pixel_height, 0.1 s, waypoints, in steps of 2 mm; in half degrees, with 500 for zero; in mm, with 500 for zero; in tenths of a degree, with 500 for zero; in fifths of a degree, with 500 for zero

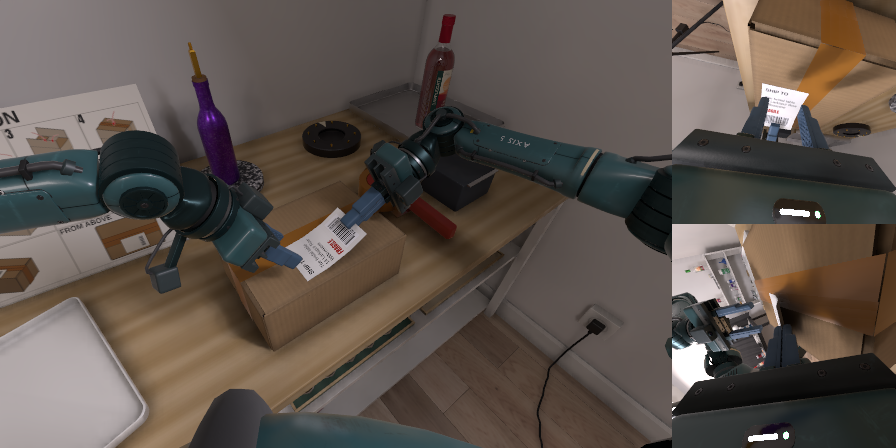R 23 357 376, -72 47 -50, 40 88 26, 0. L -75 342 307, 46 82 33, -58 0 81, 42. Base. Head -15 44. Camera 1235, 0 69 72, 100 0 0

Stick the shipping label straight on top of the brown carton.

R351223435500499500500 L295249438500501500500 B500500500 E502500
